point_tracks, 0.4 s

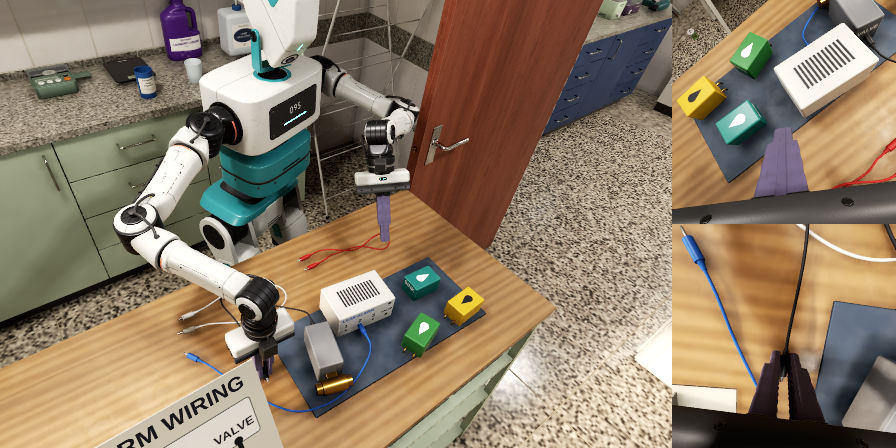R -160 322 958, -8 73 68, 84 -32 44, 11. L 124 30 1108, 8 96 27, -100 9 -2, 0. Base. Camera 919, 8 -73 -68
0: (260.1, 339.6, 0.876)
1: (255.9, 372.7, 0.951)
2: (268.6, 366.2, 0.964)
10: (381.4, 188.8, 1.075)
11: (379.9, 235.3, 1.108)
12: (387.7, 234.6, 1.108)
base: (0.000, 0.000, 0.000)

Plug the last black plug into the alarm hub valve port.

0: (257.2, 325.3, 0.851)
1: (255.5, 359.2, 0.928)
2: (264.0, 355.0, 0.937)
10: (381.3, 188.4, 1.075)
11: (379.8, 235.0, 1.108)
12: (387.6, 234.3, 1.108)
